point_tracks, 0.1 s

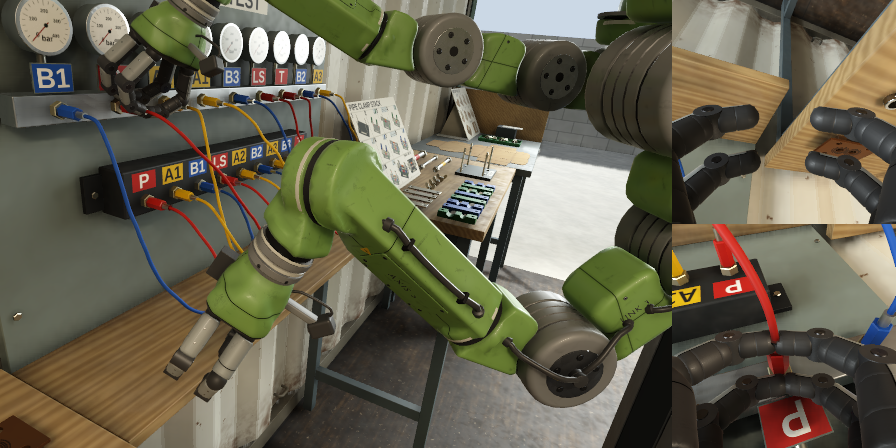R -280 -157 610, -62 73 27, -39 1 -92, 0, tips 19 -11 130, 18 0 129, -18 6 133, -18 -5 133. L -148 150 489, -58 74 34, -10 35 -93, 33, tips 18 24 131, 18 -24 131, -18 -24 131, -18 24 131. Base. Camera 452, 10 -93 -36
0: (174.5, 32.2, 0.577)
1: (134.1, 109.1, 0.619)
2: (122.1, 105.8, 0.601)
3: (0.019, -0.011, 0.130)
4: (0.018, 0.000, 0.129)
5: (-0.018, 0.006, 0.133)
6: (-0.018, -0.005, 0.133)
10: (256.3, 284.5, 0.448)
11: (188.8, 377.3, 0.464)
12: (207.4, 346.7, 0.513)
13: (0.018, 0.024, 0.131)
14: (0.018, -0.024, 0.131)
15: (-0.018, -0.024, 0.131)
16: (-0.018, 0.024, 0.131)
base: (0.000, 0.000, 0.000)

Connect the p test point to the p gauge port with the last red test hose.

0: (174.3, 33.6, 0.579)
1: (133.8, 109.4, 0.623)
2: (121.8, 106.2, 0.604)
3: (0.019, -0.007, 0.128)
4: (0.018, -0.004, 0.127)
5: (-0.018, -0.007, 0.126)
6: (-0.018, 0.007, 0.126)
10: (255.3, 284.7, 0.449)
11: (188.0, 377.4, 0.465)
12: (206.6, 346.8, 0.514)
13: (0.018, 0.025, 0.131)
14: (0.018, -0.025, 0.131)
15: (-0.018, -0.025, 0.131)
